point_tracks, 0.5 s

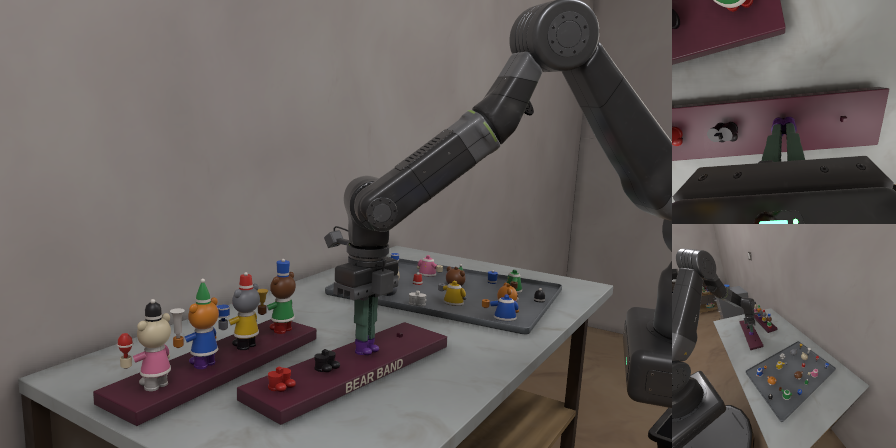R 49 181 1076, -2 98 21, 70 -13 70, 7. Base. Camera 458, 2 -98 -21
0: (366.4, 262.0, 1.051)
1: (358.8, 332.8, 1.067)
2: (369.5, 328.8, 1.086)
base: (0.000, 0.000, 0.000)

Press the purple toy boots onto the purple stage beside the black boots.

0: (365.7, 260.7, 1.051)
1: (355.8, 332.6, 1.062)
2: (371.6, 326.6, 1.090)
